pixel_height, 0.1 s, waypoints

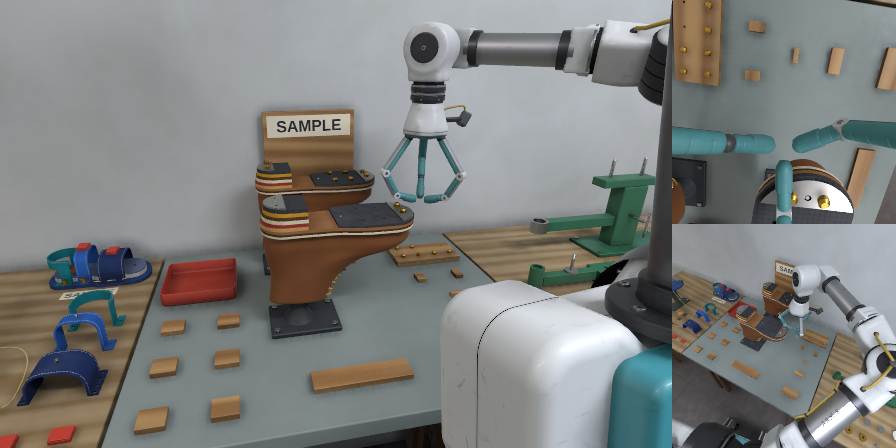R 160 289 774, 0 100 -1, -17 -1 -98, 18, tips 0 -15 167, 13 8 168, -13 8 168. Base. Camera 485, 0 38 93, 100 0 0

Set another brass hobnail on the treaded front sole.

R434224133501492500501t500500500i501500500m499500500 B500501500
